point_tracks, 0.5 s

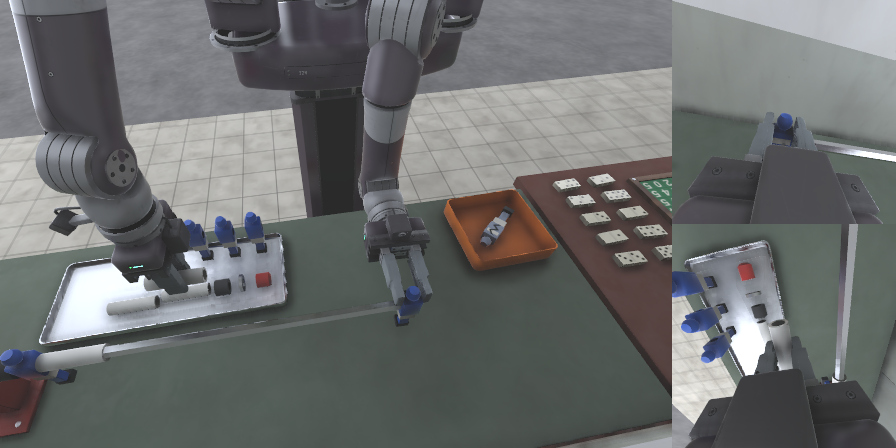R -241 81 502, 1 63 77, 16 76 -63, 23. L 111 101 482, 14 77 -62, -99 10 -10, 29. Base. Camera 1390, -2 -63 -78
0: (138.9, 227.4, 0.409)
1: (178.3, 264.7, 0.515)
2: (174.5, 289.0, 0.488)
10: (390.6, 227.5, 0.556)
11: (394.4, 294.0, 0.479)
12: (427.0, 289.8, 0.484)
base: (0.000, 0.000, 0.000)

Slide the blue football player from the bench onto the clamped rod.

0: (139.0, 227.3, 0.409)
1: (178.0, 266.2, 0.513)
2: (174.7, 287.2, 0.490)
10: (367.0, 230.5, 0.552)
11: (369.4, 297.6, 0.477)
12: (397.2, 294.2, 0.481)
